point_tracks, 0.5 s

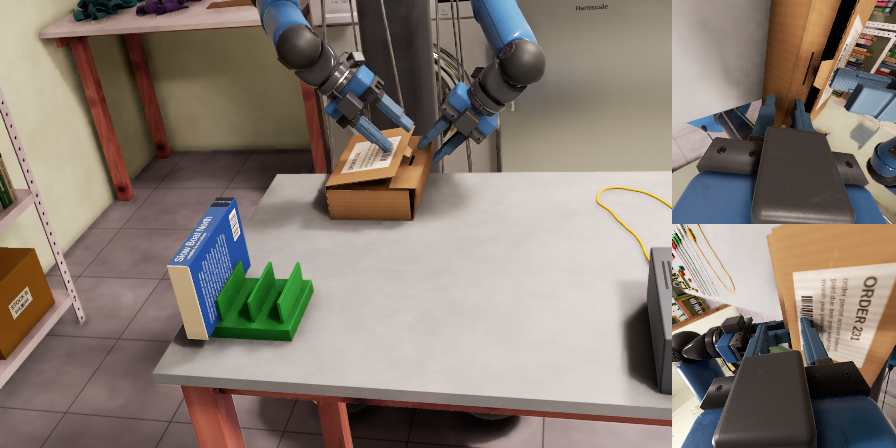R 103 -157 1402, 75 63 19, -62 57 54, 46. L 173 -136 1449, -60 58 54, -76 -63 -18, 26. Base. Camera 700, -13 -85 -51
0: (342.9, 87.2, 1.380)
1: (406.9, 121.1, 1.385)
2: (382.1, 144.8, 1.420)
10: (477.7, 103.1, 1.383)
11: (421.4, 139.0, 1.445)
12: (440.4, 155.5, 1.453)
base: (0.000, 0.000, 0.000)

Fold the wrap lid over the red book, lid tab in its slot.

0: (342.1, 92.4, 1.385)
1: (405.9, 126.2, 1.390)
2: (381.2, 149.7, 1.425)
10: (475.0, 103.9, 1.385)
11: (419.2, 140.1, 1.447)
12: (438.2, 156.3, 1.455)
